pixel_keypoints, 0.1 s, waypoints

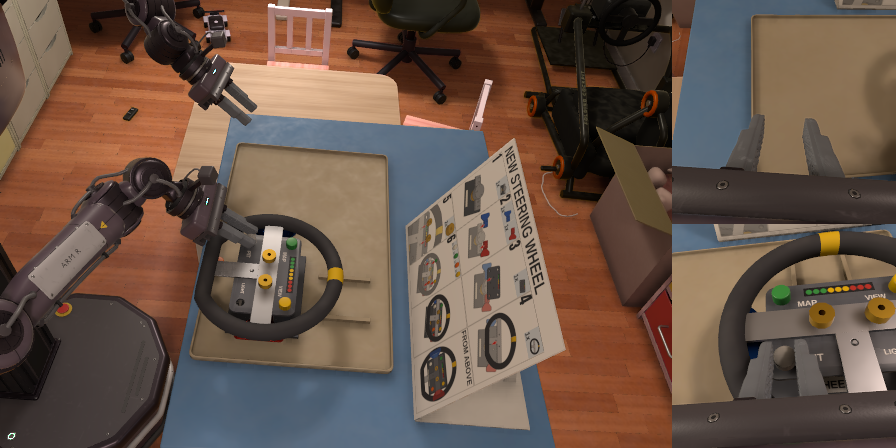R -159 21 1065, 73 47 50, -4 76 -65, 19. L -187 -235 1229, 69 57 45, -18 74 -65, 35. Base. Camera 919, 8 -65 -75

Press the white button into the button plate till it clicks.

R357479513411520508410532519 L367275501409345500416322501 B501500500
